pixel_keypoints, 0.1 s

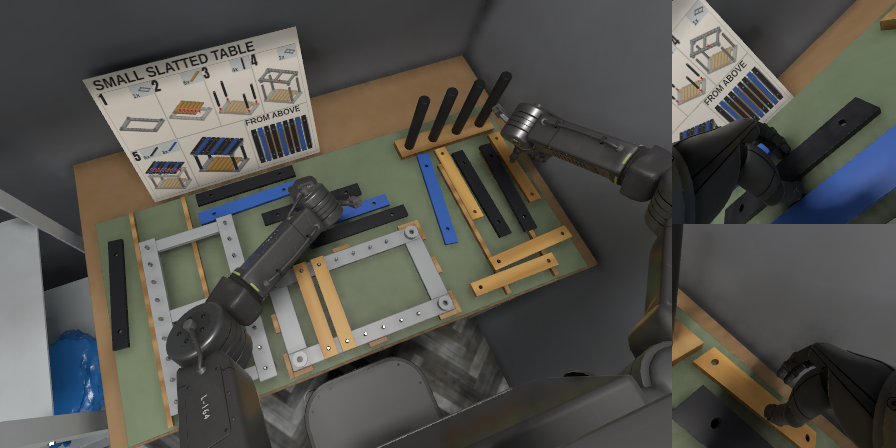R 447 -163 923, -2 39 92, 93 -32 15, 35, tips 13 15 105, 20 64 106, 5 63 106, -8 33 55, -18 32 50. L -56 -50 904, -1 38 92, 35 87 -35, 38, tips 13 -14 104, 20 -64 105, 5 -65 105, -8 -34 56, -18 -33 50. Base. Camera 847, 2 -38 -92

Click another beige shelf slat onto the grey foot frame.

R709353504672405503694393504t500500500i501501500m500500500r500500500l500500500 L473429500479480501473453499t500500500i500501500m500500500r500500500l500500500 B500500500
